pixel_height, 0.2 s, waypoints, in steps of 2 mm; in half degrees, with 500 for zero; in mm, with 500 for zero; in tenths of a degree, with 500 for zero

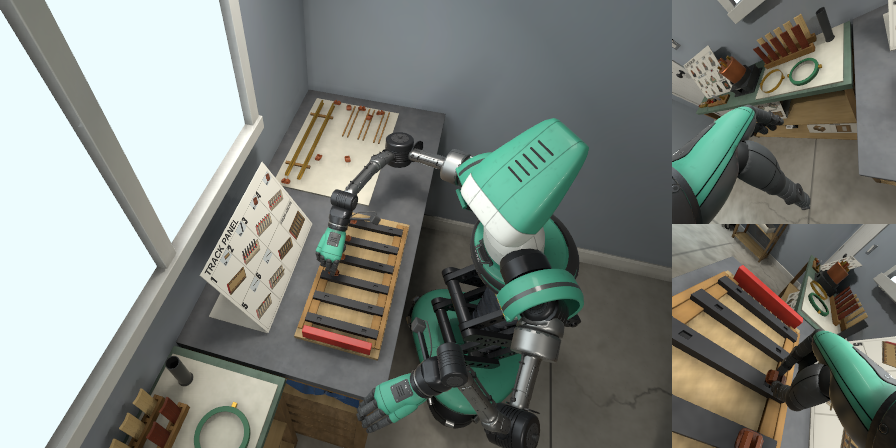R -9 1172 711, -8 99 -12, -28 -14 -95, 3, tips 16 33 124, 17 57 125, 7 45 63, -10 43 56, -22 42 51. L 110 1020 277, -1 100 0, 95 1 30, 96, tips 15 12 123, 21 -106 124, 4 -106 125, -13 -107 122, -28 -104 102. Base. Camera 2046, 0 80 60, 100 0 0

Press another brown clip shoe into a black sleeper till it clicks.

R332270434499501501497t501509497i501491497m500500500r500500500l500500501 L386402513
